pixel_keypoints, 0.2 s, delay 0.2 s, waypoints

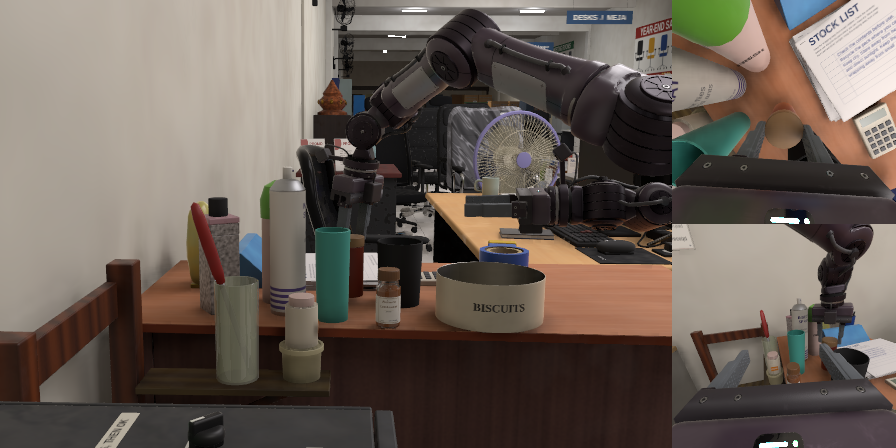R 228 -31 1188, -98 0 20, 19 -16 97, 100. L 31 23 1394, -12 96 24, 60 -12 79, 51. Camera 376, 1 -99 -16

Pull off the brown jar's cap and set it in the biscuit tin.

R708471500 L522424500524510497505515502
